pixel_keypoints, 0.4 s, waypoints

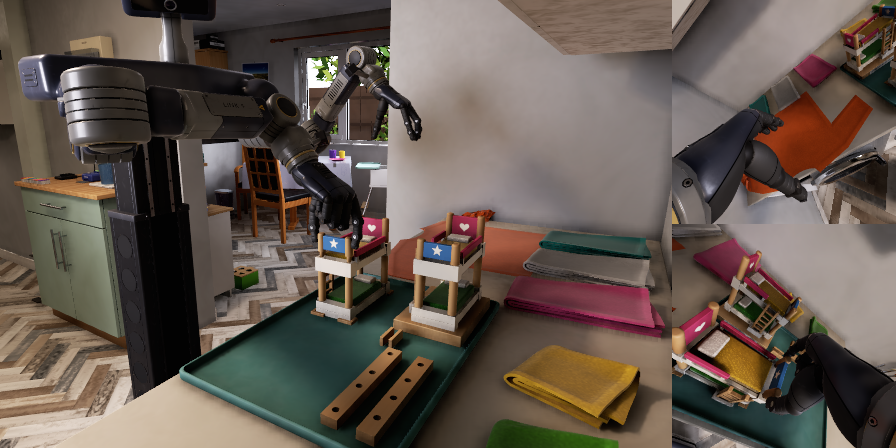R -2 25 785, 0 97 23, 84 12 -53, 45, tips 15 6 125, 15 88 125, 7 45 63, -10 42 56, -22 42 51. L 159 -244 1212, 0 97 25, -84 -13 53, 96, tips 15 12 123, 21 -106 124, 4 -106 125, -13 -107 122, -28 -104 102. Base. Camera 374, -1 -97 -25

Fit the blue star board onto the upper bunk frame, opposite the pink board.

R498423501487521496509527507t501512500i501488500m500500500r500500500l501500500 L558299500 B500500500
